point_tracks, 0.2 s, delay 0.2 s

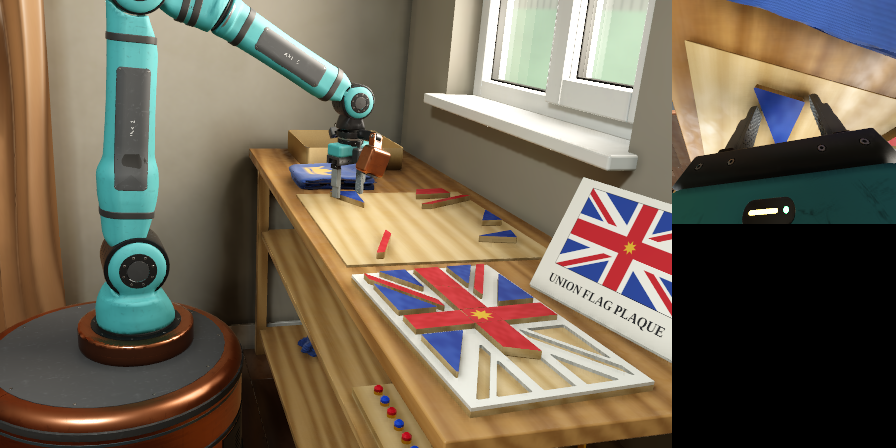R 29 -83 1697, -5 95 30, 74 -16 65, 68. Camera 1202, 5 -95 -30
0: (349.5, 142.2, 1.662)
1: (333.7, 192.2, 1.669)
2: (359.5, 187.5, 1.726)

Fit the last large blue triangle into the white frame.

0: (349.4, 142.3, 1.662)
1: (337.0, 191.6, 1.677)
2: (356.0, 188.2, 1.719)
